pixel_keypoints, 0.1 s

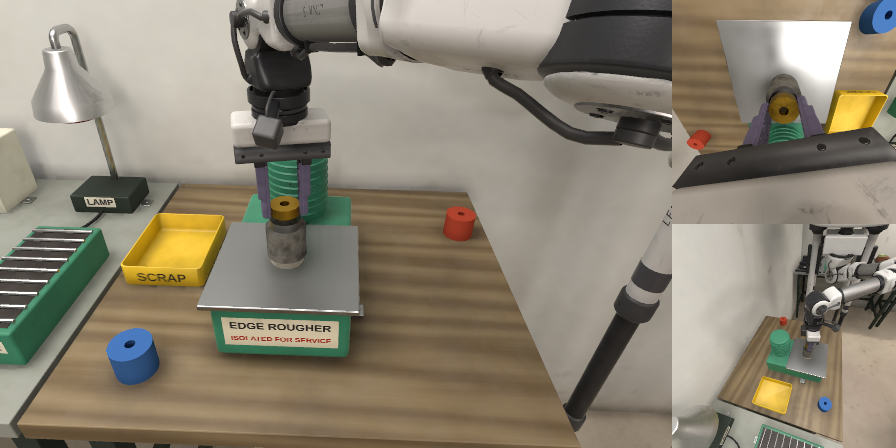R -67 -24 568, -2 84 55, -98 10 -18, 36. Base. Camera 480, 2 -83 -55

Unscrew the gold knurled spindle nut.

R443332496474463498421471494 B500500500
